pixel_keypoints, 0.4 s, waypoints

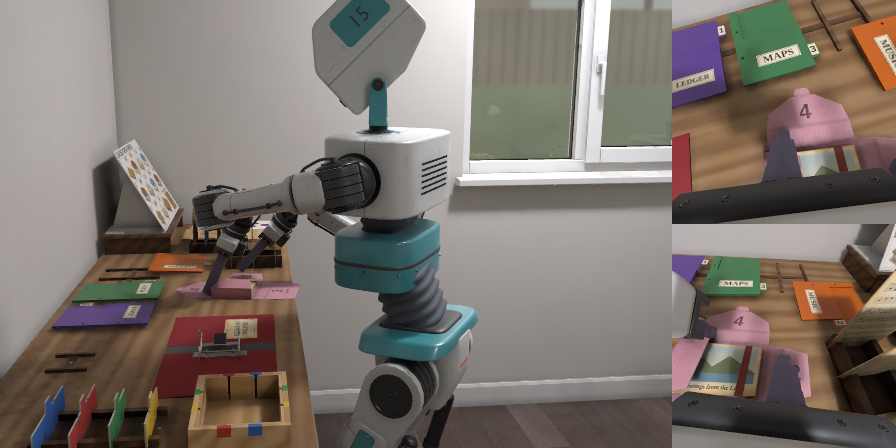R -266 121 2127, -66 71 25, 14 -21 97, 0. L -339 173 1982, -42 88 21, 5 -21 98, 0. Base. Camera 602, 0 -98 -21

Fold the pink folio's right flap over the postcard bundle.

R441516516415557523417554523 L390542501374598504372602500 B500500500
